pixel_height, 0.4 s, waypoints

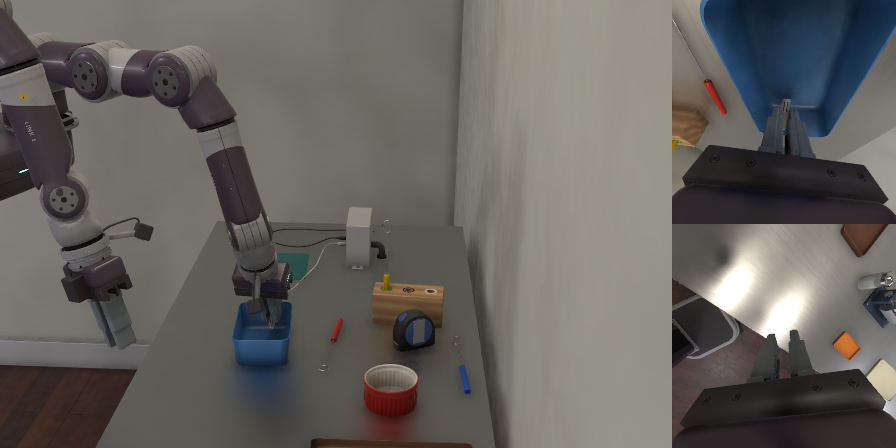R -318 642 1194, 27 96 -8, 68 -25 -69, 18. L -122 766 1518, 11 89 43, -98 1 22, 10. Base. Camera 817, 0 36 93, 100 0 0

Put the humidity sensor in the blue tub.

R119336175 L270317038500500500490 B500500500
